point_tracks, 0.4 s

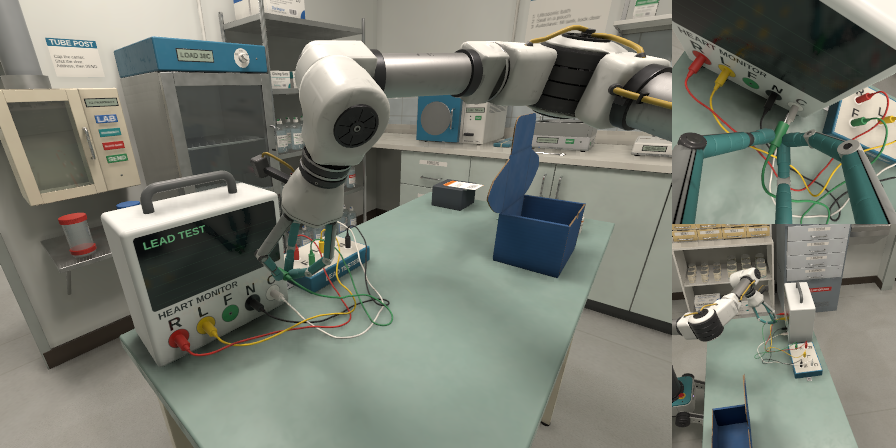R -76 76 544, -29 68 68, 75 -28 60, 4, tips 0 -18 198, 4 1 200, -4 2 200. Base. Camera 387, -4 -93 -36
0: (305.5, 219.2, 0.462)
1: (282.2, 272.4, 0.536)
2: (294.7, 267.0, 0.551)
3: (0.000, -0.018, 0.198)
4: (0.004, 0.001, 0.200)
5: (-0.004, 0.002, 0.200)
base: (0.000, 0.000, 0.000)

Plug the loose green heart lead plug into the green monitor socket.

0: (268.0, 252.3, 0.436)
1: (239.2, 307.5, 0.500)
2: (266.7, 294.4, 0.531)
3: (0.000, 0.001, 0.191)
4: (-0.026, -0.015, 0.183)
5: (0.026, -0.015, 0.183)
